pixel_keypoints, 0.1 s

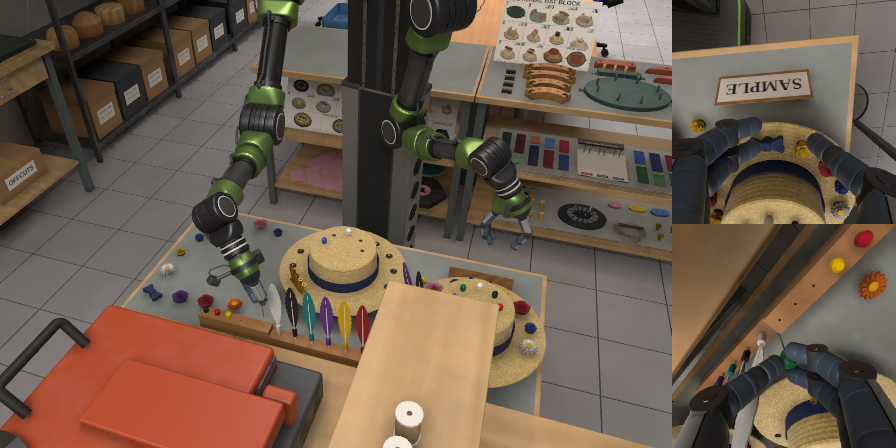R -176 172 1300, 21 71 68, -49 -52 70, 0, tips 0 -8 145, 12 9 147, -12 9 146. L 419 42 1407, 1 78 62, 88 29 -38, 40, tips 0 29 146, 12 -28 146, -12 -28 146. Base. Camera 1086, -1 -78 -62

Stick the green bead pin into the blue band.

R402519531425573527423569523t500506497i500494497m500495498 L674466500674528501654519499t500500500i500500500m500500500 B500500500
